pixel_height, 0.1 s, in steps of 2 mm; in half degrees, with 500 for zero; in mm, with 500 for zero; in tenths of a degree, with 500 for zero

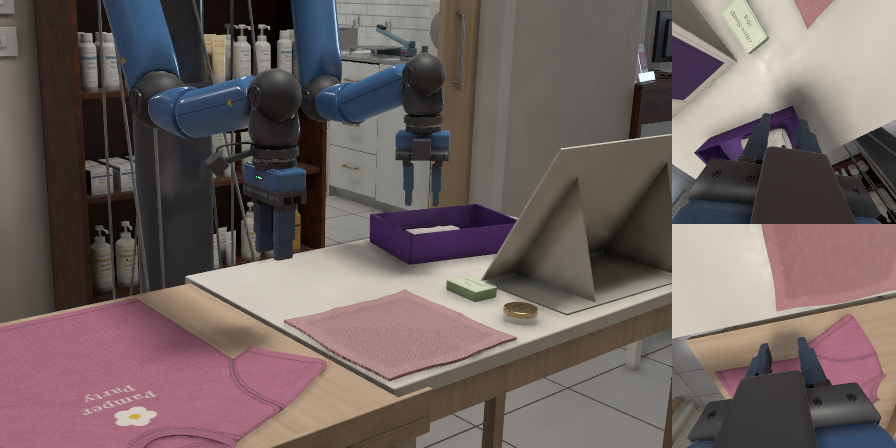R -85 363 1212, -1 100 0, 60 1 -80, 39. L 165 358 1523, 3 100 -3, -99 3 17, 38. Base. Camera 1272, 0 26 97, 100 -2 0

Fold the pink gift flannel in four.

R280242459500500500500 L419198460500511499500 B500500500
